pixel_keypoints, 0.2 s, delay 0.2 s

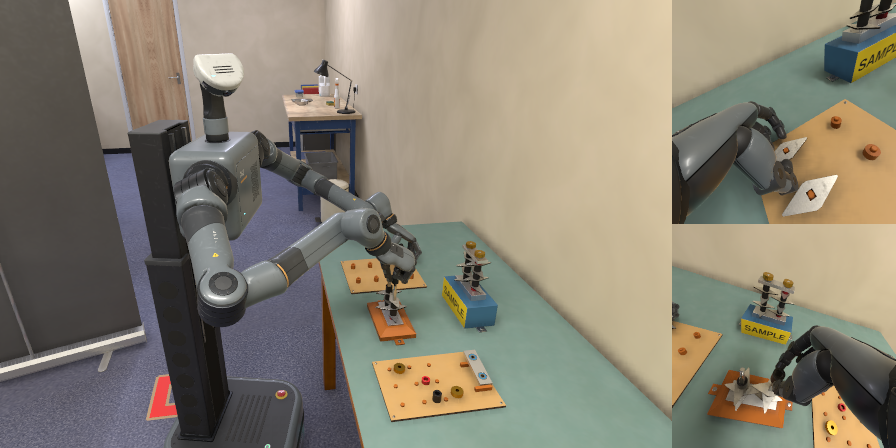R 158 141 1133, -4 74 67, 100 8 -3, 5, tips 16 32 123, 25 61 125, 6 45 63, -14 43 56. L 239 130 1523, -6 100 7, -100 -6 -2, 18, tips 17 -22 108, 26 -70 109, 6 -44 75, -13 -40 67. Base. Camera 754, 0 -91 -40

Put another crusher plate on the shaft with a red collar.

R565534502555580502561581502t504513496i499487495m500500500r500499501 L569503500562553500569554500t500495500i500506500m500500500r500500500 B500500500
